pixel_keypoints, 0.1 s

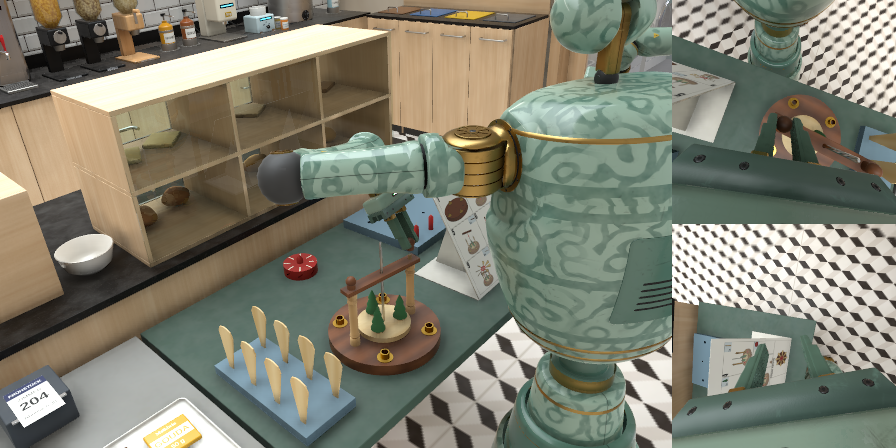R 662 -281 1474, 6 61 79, 92 27 -28, 46. L 156 36 1246, 46 88 13, -61 42 -67, 20. Base. Camera 853, -7 -88 -48

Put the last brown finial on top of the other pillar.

R772278500 L546452502568529507574523496 B500500500
